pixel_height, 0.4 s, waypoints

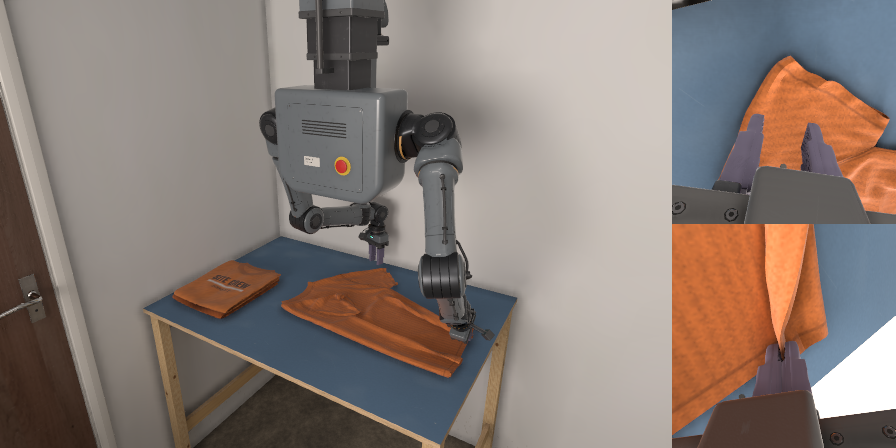R 409 869 1217, 35 77 53, 42 -64 64, 4. L 155 821 1680, 0 100 0, 58 0 -82, 36. Base. Camera 892, 0 37 93, 100 1 0

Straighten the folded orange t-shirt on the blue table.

R466334024500500500502 L373255085500532500511 B500500500
